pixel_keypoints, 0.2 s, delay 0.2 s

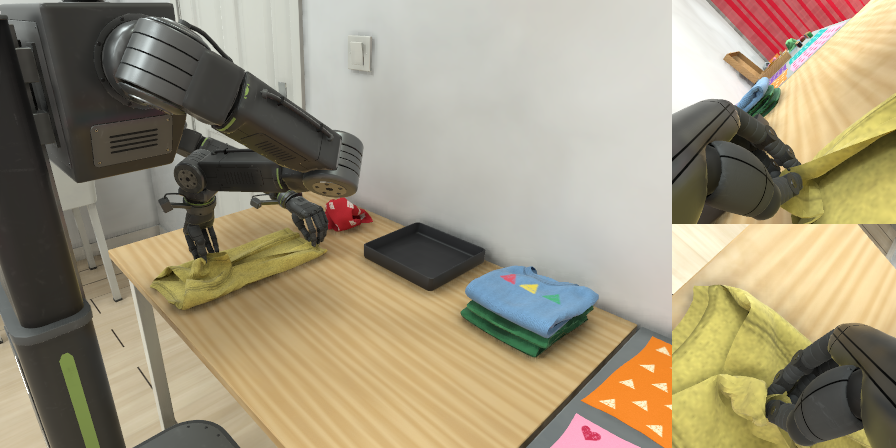R -283 75 1022, 28 95 10, -54 7 84, 0, tips 14 38 102, 18 49 105, 3 47 104, -11 43 102, -23 45 92. L -56 42 1150, 30 95 8, -60 12 79, 0, tips 15 -40 101, 19 -50 106, 3 -46 104, -11 -43 102, -23 -45 92. Base. Camera 1311, -1 -91 -42

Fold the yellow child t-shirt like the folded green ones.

R349477509368556509365556509t501515493i499489496m500495498r500500500l500500500 L460455502t501488494i498512496m501502499r500499500 B500500500
